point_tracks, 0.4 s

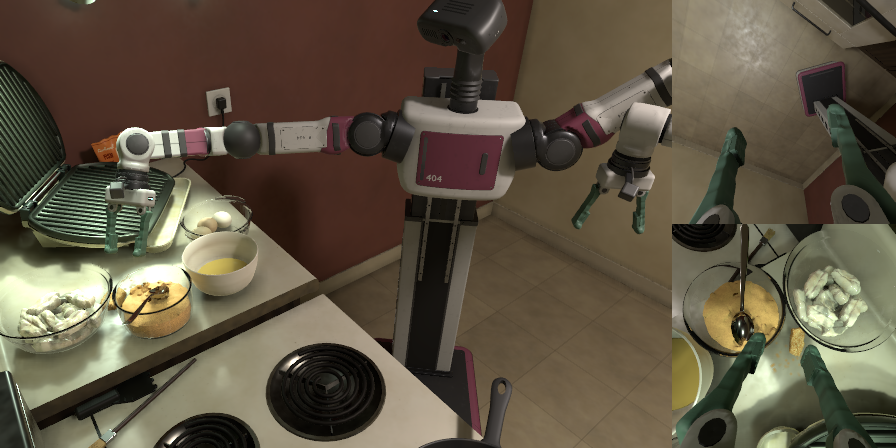R -427 48 1029, -10 99 2, -98 -10 17, 46. L 540 -1 1006, -1 84 54, -99 -8 11, 100. Camera 775, 1 -84 -54
0: (130.3, 188.0, 1.027)
1: (139.5, 248.7, 1.024)
2: (109.9, 245.0, 1.035)
10: (626.1, 168.4, 0.941)
11: (575.2, 220.2, 1.013)
12: (638.7, 225.1, 1.000)

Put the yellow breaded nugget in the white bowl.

0: (130.6, 206.4, 1.072)
1: (132.2, 265.3, 1.062)
2: (105.1, 258.7, 1.077)
10: (625.8, 168.4, 0.941)
11: (575.0, 220.2, 1.013)
12: (638.5, 225.1, 0.999)
